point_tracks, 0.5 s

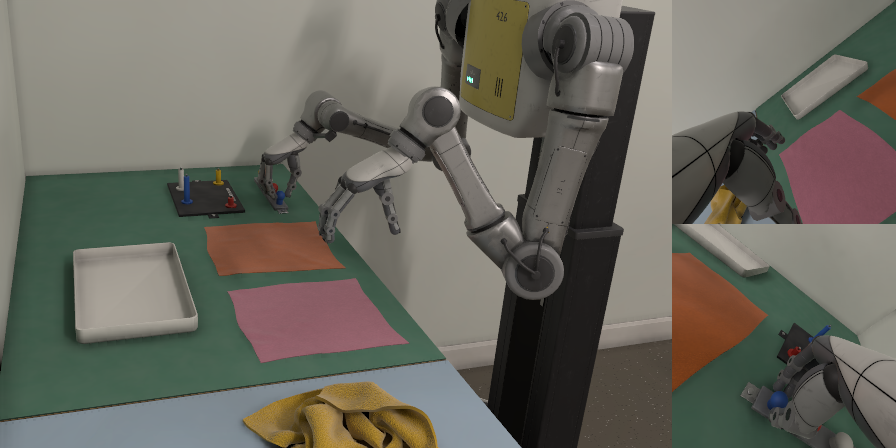R -140 -78 1885, -5 93 37, -95 7 -31, 20, tips 15 30 134, 25 65 136, 7 66 136, -11 62 131. L 41 7 1296, -5 93 37, 95 -7 31, 104, tips 9 10 133, 25 -112 135, 6 -113 135, -11 -113 131. Base. Camera 1477, 5 -93 -37
0: (279.8, 144.5, 1.841)
1: (286.4, 190.9, 1.891)
2: (270.6, 191.8, 1.879)
3: (0.015, 0.030, 0.134)
4: (0.025, 0.065, 0.136)
5: (0.007, 0.066, 0.136)
6: (-0.011, 0.062, 0.131)
10: (363.8, 159.7, 1.251)
11: (392.9, 224.7, 1.314)
12: (324.5, 230.0, 1.277)
13: (0.009, 0.010, 0.133)
14: (0.025, -0.112, 0.135)
15: (0.006, -0.113, 0.135)
16: (-0.011, -0.113, 0.131)
base: (0.000, 0.000, 0.000)

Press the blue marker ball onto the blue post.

0: (278.5, 131.9, 1.829)
1: (281.4, 179.1, 1.876)
2: (273.0, 179.6, 1.870)
3: (0.017, 0.055, 0.126)
4: (0.023, 0.050, 0.130)
5: (0.006, 0.057, 0.132)
6: (-0.011, 0.059, 0.131)
10: (363.9, 159.7, 1.251)
11: (392.9, 224.8, 1.314)
12: (324.5, 230.0, 1.277)
